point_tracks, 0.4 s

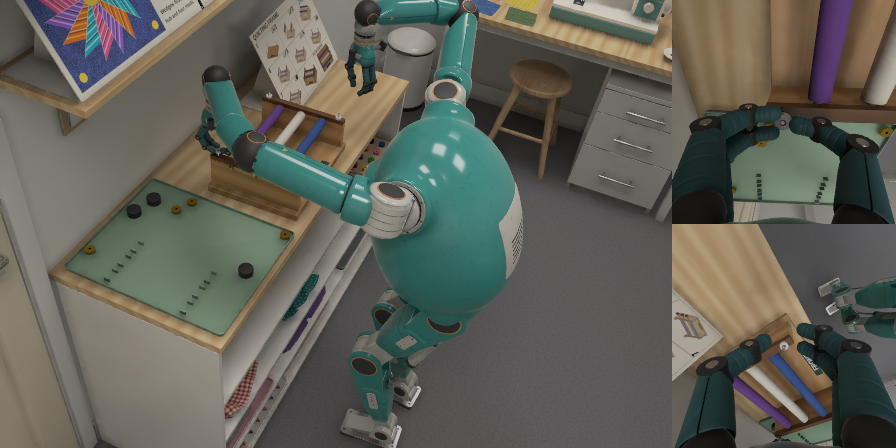R 66 -405 2115, -9 71 70, 60 59 -53, 28, tips 0 -23 145, 12 22 147, -12 22 147. L -323 -198 1977, -9 71 70, 91 34 -22, 8, tips 0 14 129, 12 -11 130, -12 -12 131. Base. Camera 1403, 8 -71 -70
0: (361.8, 49.4, 2.031)
1: (352.3, 81.3, 2.127)
2: (362.3, 89.3, 2.102)
3: (0.000, -0.023, 0.145)
4: (0.012, 0.022, 0.147)
5: (-0.012, 0.022, 0.147)
10: (216.6, 115.4, 1.893)
11: (222.1, 152.5, 1.974)
12: (213.2, 149.3, 1.980)
13: (0.000, 0.014, 0.129)
14: (0.012, -0.011, 0.130)
15: (-0.012, -0.012, 0.131)
base: (0.000, 0.000, 0.000)

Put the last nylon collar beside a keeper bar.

0: (361.8, 49.4, 2.031)
1: (352.2, 81.3, 2.127)
2: (362.3, 89.3, 2.102)
4: (0.012, 0.022, 0.146)
10: (216.7, 119.1, 1.901)
11: (221.0, 155.5, 1.983)
12: (214.6, 153.2, 1.987)
13: (0.000, 0.013, 0.128)
14: (0.012, -0.009, 0.130)
15: (-0.012, -0.009, 0.129)
